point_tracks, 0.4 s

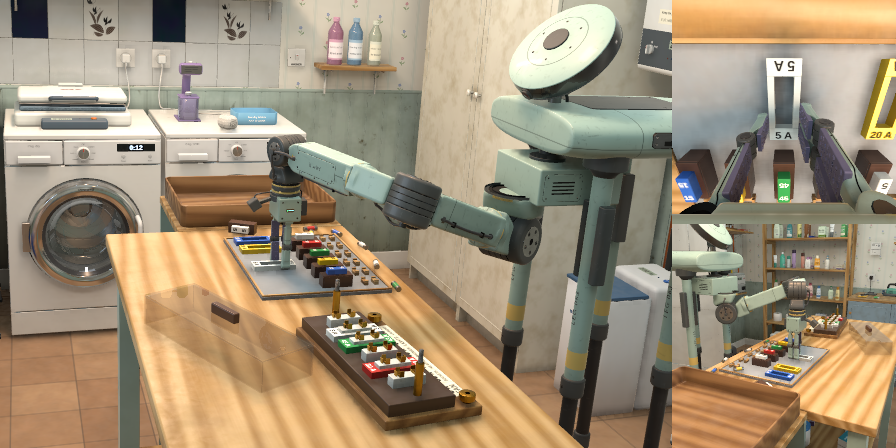R -120 74 2086, -6 96 28, -31 -29 91, 35. Base. Camera 708, 6 -96 -28
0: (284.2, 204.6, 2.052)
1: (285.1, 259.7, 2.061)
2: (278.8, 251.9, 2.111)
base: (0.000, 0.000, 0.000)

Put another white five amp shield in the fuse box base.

0: (289.8, 183.3, 2.009)
1: (290.2, 239.0, 2.022)
2: (284.6, 232.8, 2.064)
